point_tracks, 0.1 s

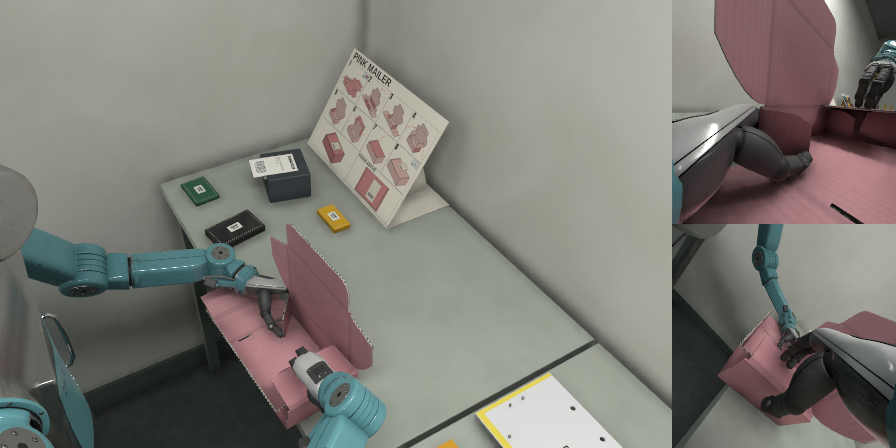R -42 290 1114, -2 50 87, -51 -75 42, 62, tips 15 10 124, 21 88 125, 4 84 125. L -92 216 1310, 38 90 -23, -89 42 17, 41, tips 35 -27 122, 21 -87 125, 4 -78 125. Base. Camera 1037, 0 -75 -66
0: (310.1, 367.0, 1.010)
1: (322.9, 407.6, 1.096)
2: (299.8, 367.8, 1.131)
3: (0.015, 0.010, 0.124)
4: (0.021, 0.088, 0.125)
5: (0.004, 0.084, 0.125)
10: (270.2, 274.0, 1.337)
11: (277.7, 332.6, 1.315)
12: (303.5, 321.2, 1.305)
13: (0.035, -0.027, 0.122)
14: (0.021, -0.087, 0.125)
15: (0.004, -0.078, 0.125)
base: (0.000, 0.000, 0.000)

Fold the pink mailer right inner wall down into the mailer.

0: (305.3, 367.5, 1.031)
1: (320.7, 409.6, 1.113)
2: (298.9, 372.9, 1.150)
4: (0.021, 0.083, 0.125)
5: (0.004, 0.083, 0.125)
10: (268.3, 279.7, 1.345)
11: (273.7, 338.9, 1.327)
12: (303.5, 326.1, 1.314)
13: (0.015, -0.013, 0.125)
14: (0.021, -0.080, 0.126)
15: (0.004, -0.077, 0.125)
